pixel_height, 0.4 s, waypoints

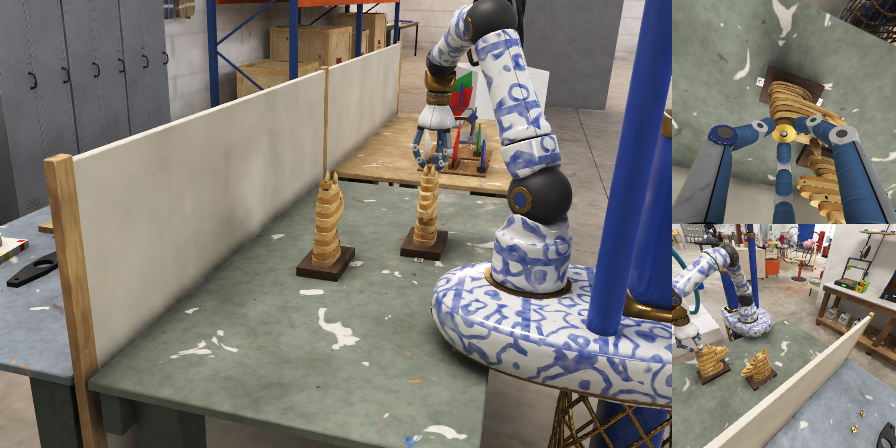R 257 404 1550, 0 100 -1, -46 -1 -89, 25, tips 0 -19 147, 18 10 147, -19 11 147. Base. Camera 627, 1 35 94, 100 -3 0

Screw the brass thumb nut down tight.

R432163220500500500482t500512496i487492494m514492493 B500500500
